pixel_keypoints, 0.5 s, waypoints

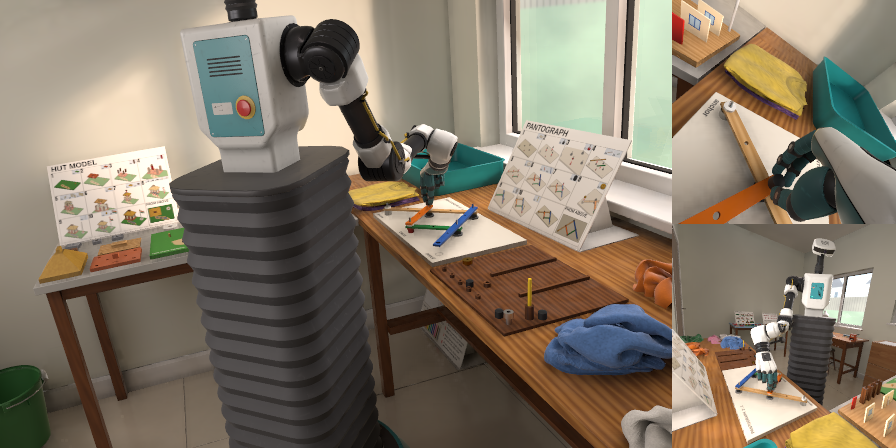R 292 -77 1781, 8 93 35, -12 -34 93, 8, tips 15 37 125, 24 62 126, 5 57 125, -10 43 56, -22 42 51. Base. Camera 634, -12 -93 -34

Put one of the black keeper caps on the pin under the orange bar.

R591413502593470505592467500t505522491i497483494m500495498r499500500l501499500 B500500500
